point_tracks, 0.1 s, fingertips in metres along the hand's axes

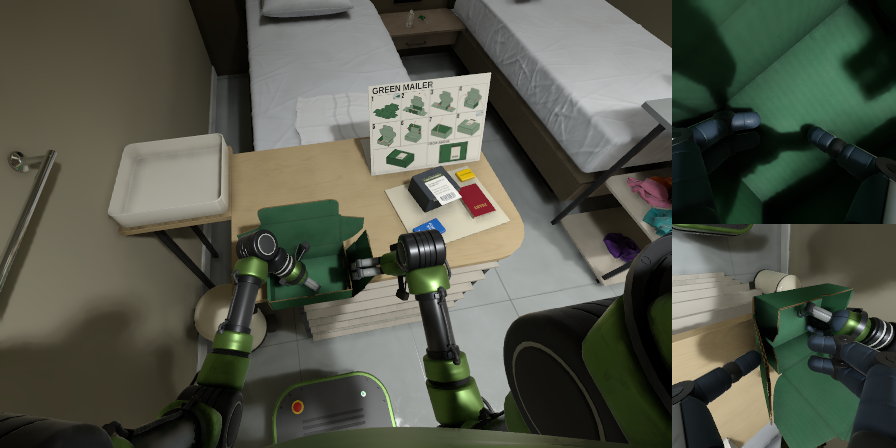R 72 126 793, -65 31 70, -75 -11 -65, 45, tips 0 -31 130, 12 31 131, -12 31 131. L -104 158 913, 10 30 95, 83 50 -25, 46, tips 0 32 129, 12 -31 130, -12 -31 131. Base. Head -10 58. Camera 864, 0 -53 -85
0: (399.8, 261.7, 0.709)
1: (371.4, 271.9, 0.814)
2: (353.9, 271.7, 0.772)
3 thumb: (0.000, -0.031, 0.130)
4 index: (0.012, 0.031, 0.131)
5 middle: (-0.012, 0.031, 0.131)
10: (290.5, 269.6, 0.799)
11: (309.1, 282.1, 0.904)
12: (291.3, 270.0, 0.921)
13 thumb: (0.000, 0.032, 0.129)
14 index: (0.012, -0.031, 0.130)
15 middle: (-0.012, -0.031, 0.131)
base: (0.000, 0.000, 0.000)
head: (-0.175, 1.014)

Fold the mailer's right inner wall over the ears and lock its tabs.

0: (425.6, 262.6, 0.739)
1: (390.6, 271.8, 0.837)
2: (376.8, 270.1, 0.790)
3 thumb: (0.000, -0.032, 0.129)
10: (292.3, 272.7, 0.809)
11: (311.1, 285.6, 0.915)
12: (290.0, 271.1, 0.932)
13 thumb: (0.000, 0.045, 0.135)
head: (-0.173, 1.014)
